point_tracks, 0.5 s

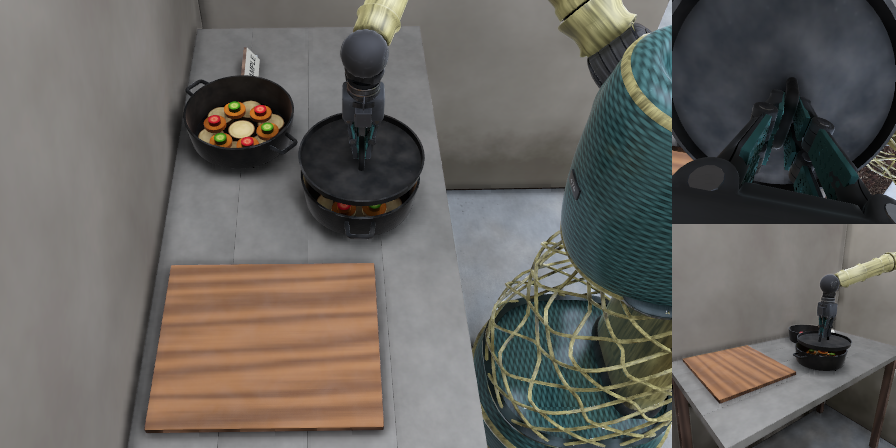R 53 -164 1472, 1 63 78, 100 1 -2, 12. Base. Camera 1993, 0 -63 -78
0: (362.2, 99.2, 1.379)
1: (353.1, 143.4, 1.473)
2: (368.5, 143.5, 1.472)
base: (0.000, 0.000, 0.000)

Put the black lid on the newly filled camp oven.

0: (362.3, 102.9, 1.370)
1: (356.0, 147.2, 1.463)
2: (365.8, 147.3, 1.463)
